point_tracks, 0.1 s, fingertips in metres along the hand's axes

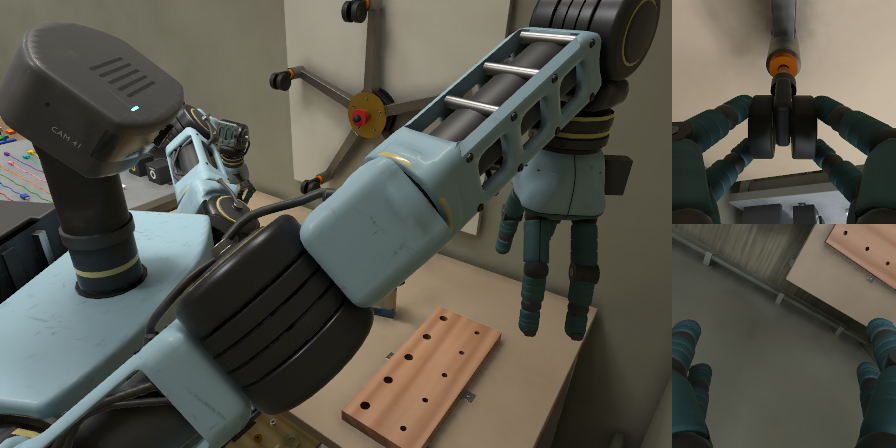R 191 51 449, 1 89 46, 15 -46 88, 112, tips 19 -66 131, 19 66 131, -19 66 131, -19 -66 131. L -295 -68 1345, -14 73 67, -84 27 -47, 36, tips 19 25 130, 19 -27 131, -19 -27 131, -19 26 131. Base. Camera 715, -1 -89 -46
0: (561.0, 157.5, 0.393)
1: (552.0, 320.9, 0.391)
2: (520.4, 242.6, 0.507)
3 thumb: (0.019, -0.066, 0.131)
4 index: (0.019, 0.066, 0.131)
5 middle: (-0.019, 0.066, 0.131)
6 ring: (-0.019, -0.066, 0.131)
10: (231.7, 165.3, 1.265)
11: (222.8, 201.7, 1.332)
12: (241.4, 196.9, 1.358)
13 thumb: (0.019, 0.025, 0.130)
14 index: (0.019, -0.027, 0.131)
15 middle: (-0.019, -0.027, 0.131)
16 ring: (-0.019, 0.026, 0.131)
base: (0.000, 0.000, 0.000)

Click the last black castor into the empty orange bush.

0: (561.0, 157.4, 0.393)
1: (552.1, 320.8, 0.391)
2: (520.4, 242.6, 0.507)
10: (232.2, 167.7, 1.268)
11: (225.8, 203.2, 1.339)
12: (239.4, 199.6, 1.358)
13 thumb: (0.019, -0.004, 0.117)
14 index: (0.019, 0.019, 0.104)
15 middle: (-0.019, 0.020, 0.103)
16 ring: (-0.019, -0.018, 0.105)
